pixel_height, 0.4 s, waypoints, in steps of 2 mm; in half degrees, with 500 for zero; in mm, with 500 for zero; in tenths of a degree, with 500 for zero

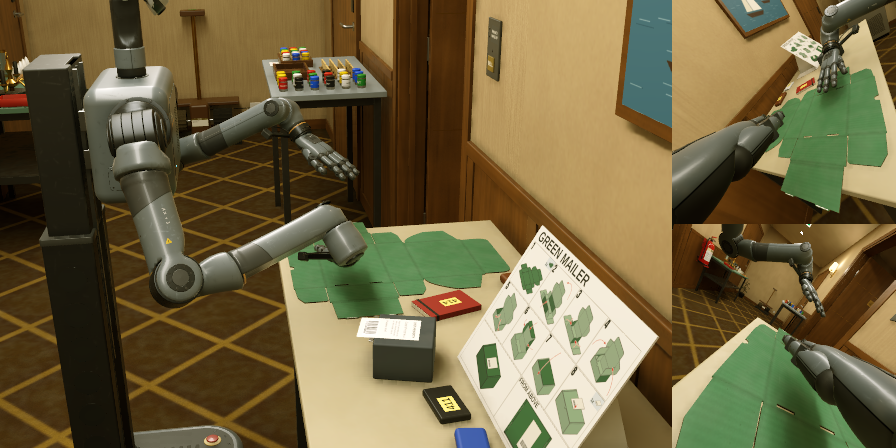R -16 786 1688, -6 95 31, 3 -30 95, 29, tips 59 103 74, 33 143 97, 6 153 102, -22 145 97. L -54 680 2072, 13 99 -11, -76 17 63, 28, tips 58 -103 74, 33 -142 97, 6 -153 101, -22 -144 97. Base. Camera 1605, -1 36 93, 100 2 0

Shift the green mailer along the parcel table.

R334298380502494501499t499500500i500500500m500500500r500500500 L324191446497503496499t500500500i500500500m500501501r500500500
